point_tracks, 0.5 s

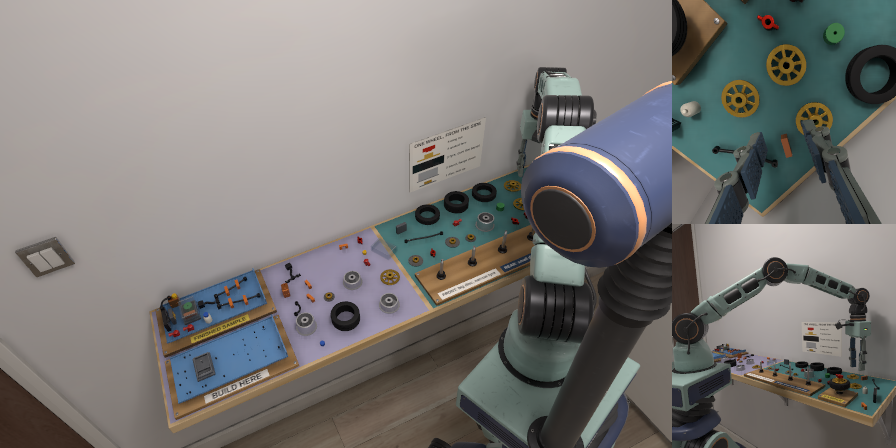R 573 -162 1410, 11 72 69, -98 -2 18, 44. Base. Camera 1005, -11 -71 -70
0: (537.9, 133.3, 1.327)
1: (542.1, 167.8, 1.404)
2: (519.1, 167.8, 1.415)
base: (0.000, 0.000, 0.000)

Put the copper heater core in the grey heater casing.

0: (537.7, 133.2, 1.327)
1: (542.0, 167.8, 1.404)
2: (519.0, 167.8, 1.415)
base: (-0.006, -0.015, 0.000)
